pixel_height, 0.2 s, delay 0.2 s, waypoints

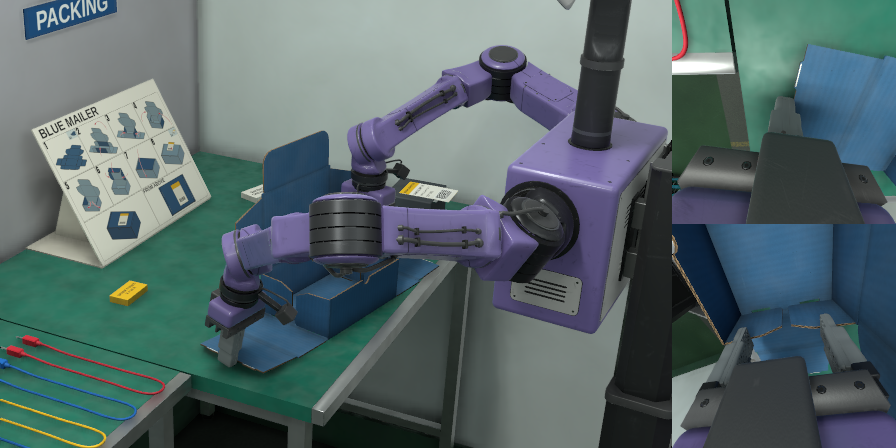R 88 838 1816, -1 100 0, -80 -1 59, 82. L -146 910 1505, -16 98 11, 58 0 82, 0. Base. Camera 929, 2 40 92, 100 -4 0

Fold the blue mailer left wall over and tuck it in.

R364249077500500499501 L227348030516502477500 B500500500
